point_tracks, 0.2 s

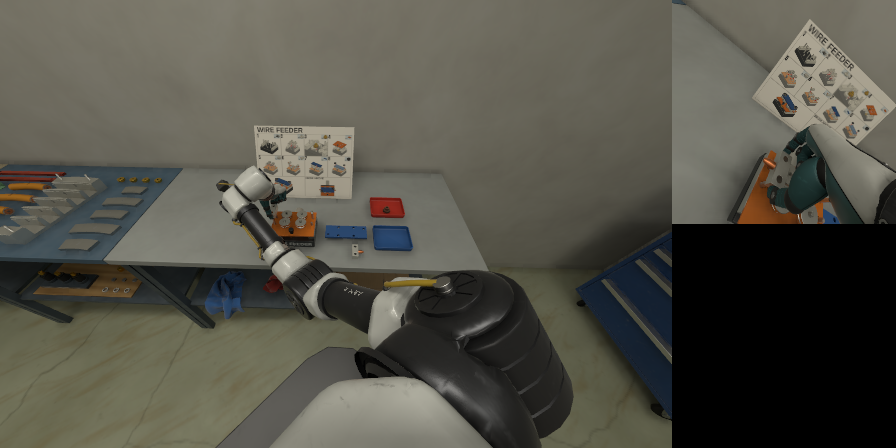R -224 -51 795, -1 68 74, 3 -74 68, 30, tips 15 17 124, 15 78 125, 6 45 63, -10 42 56, -22 42 51. Base. Head -43 47. Camera 675, 0 -68 -73
0: (264.4, 181.1, 0.706)
1: (270.3, 213.6, 0.778)
2: (273.5, 203.9, 0.812)
3: (0.015, 0.017, 0.124)
4: (0.015, 0.078, 0.125)
5: (0.006, 0.045, 0.063)
6: (-0.010, 0.042, 0.056)
7: (-0.022, 0.042, 0.051)
base: (0.000, 0.000, 0.000)
head: (-0.744, 0.820)

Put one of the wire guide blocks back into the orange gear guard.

0: (264.8, 182.5, 0.710)
1: (271.1, 213.2, 0.786)
2: (273.2, 206.4, 0.810)
3: (0.017, 0.038, 0.120)
4: (0.017, 0.057, 0.121)
